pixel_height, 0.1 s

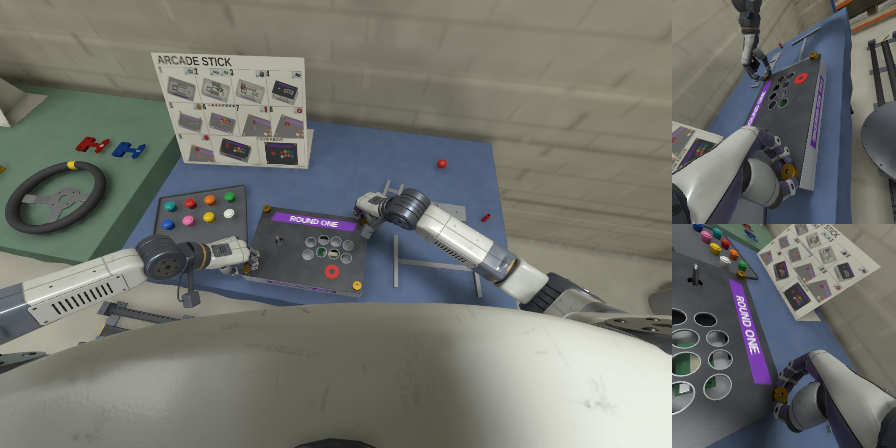R 88 653 356, 0 100 -1, -57 1 82, 17, tips 15 32 124, 24 64 125, 6 64 125, -10 41 58, -21 40 52. L -249 652 210, -1 100 0, -86 -1 -51, 17, tips 16 -31 124, 24 -63 125, 6 -62 125, -9 -40 59, -21 -40 53. Base. Head -3 62. Camera 729, 0 88 47, 100 0 0

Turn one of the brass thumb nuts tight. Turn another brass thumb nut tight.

R364220077501540500485t501513496i498492498m500492497r500501499l500500500 L244267077500539499485t499485495i498508497m500509496r500499499l500499499
